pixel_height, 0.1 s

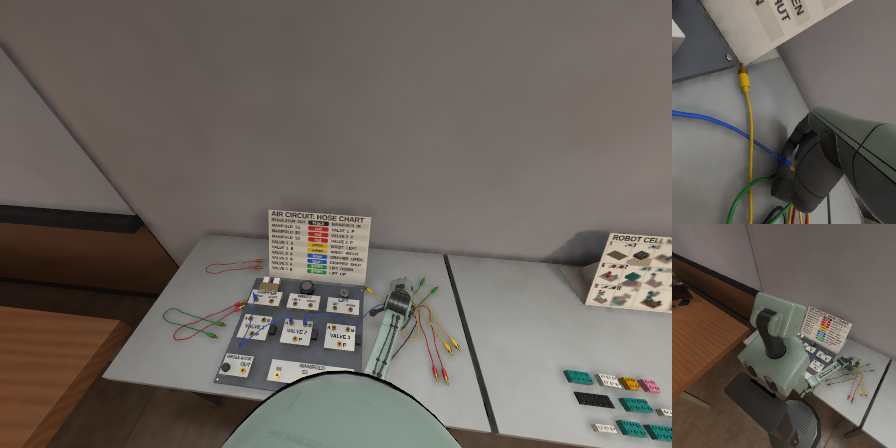R 275 887 466, 41 91 2, 7 -5 100, 4, tips 21 37 128, 24 68 131, 8 52 89, -13 49 80. Base. Head 3 44. Camera 889, 0 70 72, 100 0 0

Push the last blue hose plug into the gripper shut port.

R402300000500500500497t502513495i502489493m500500497r500500497
